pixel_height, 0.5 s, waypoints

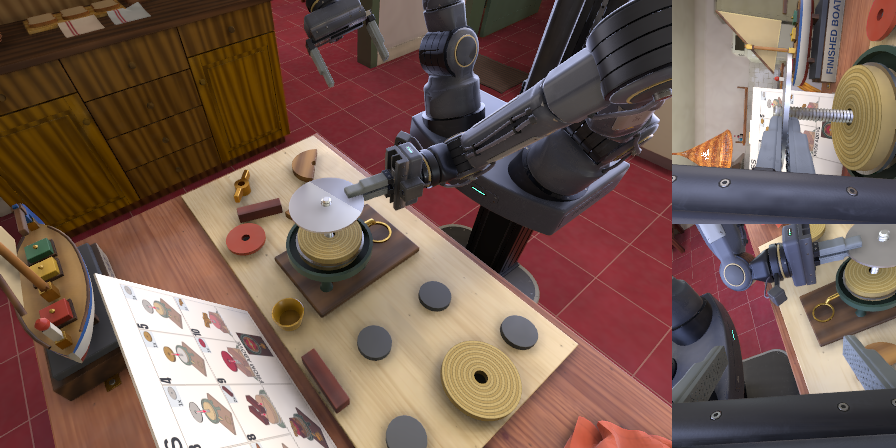R 28 339 723, 43 66 -62, -89 22 -39, 110. L 13 446 473, -93 4 -38, 4 100 2, 4. Camera 640, -3 74 67, 100 4 0

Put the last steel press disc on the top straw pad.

R356066301500500500500 L352215138503500492496
